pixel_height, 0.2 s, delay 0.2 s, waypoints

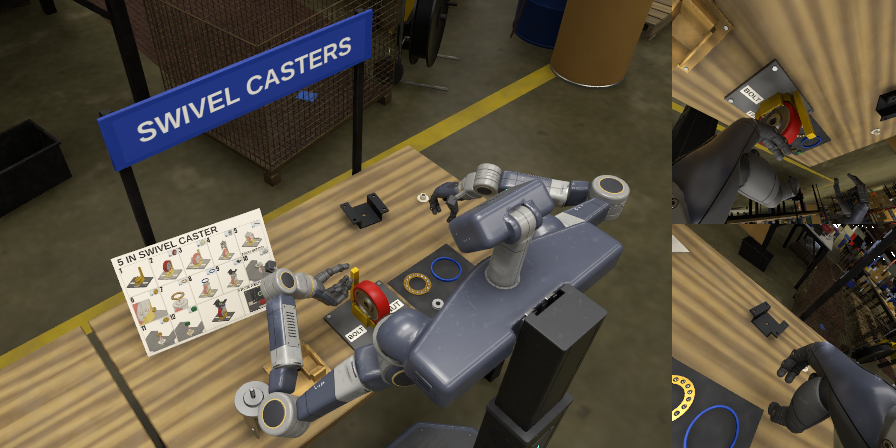R 309 1288 1285, 0 100 -1, -62 1 78, 35, tips 15 22 124, 23 73 125, 6 72 125, -10 40 66, -22 39 59. L 14 1260 1034, 77 0 64, -11 -98 14, 32, tips 15 -24 124, 24 -70 125, 7 -70 125, -10 -40 66, -22 -40 59. Base. Camera 1472, -1 72 70, 100 1 0

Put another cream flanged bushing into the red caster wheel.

R435200144501524500502t500498500i500500500m500502500r500500501l501500501 L345273212500501501499t500501500i500500500m500499500r500500500l500500500 B500500500
